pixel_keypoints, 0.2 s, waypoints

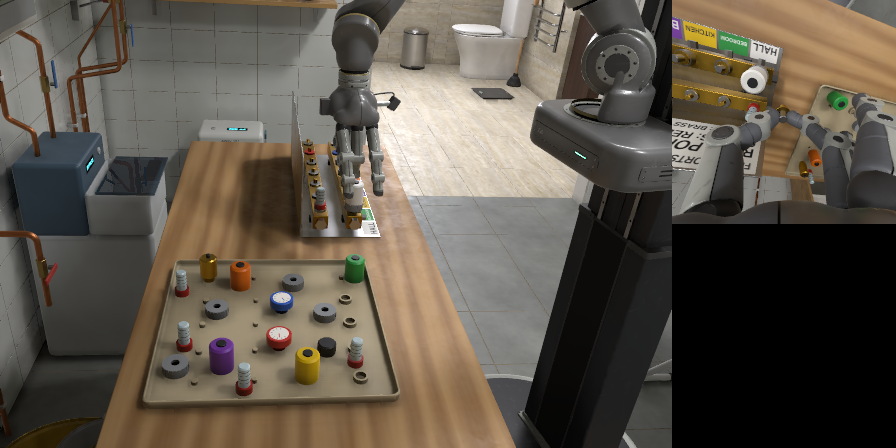R 25 -110 1285, -5 90 43, 30 42 -86, 7, tips 0 -18 175, 30 97 176, 0 13 177, -30 95 176. Base. Camera 677, 6 -88 -47

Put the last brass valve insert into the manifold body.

R520306563515385559518389564t500508497i500500500m500487494r500500500 B500500500
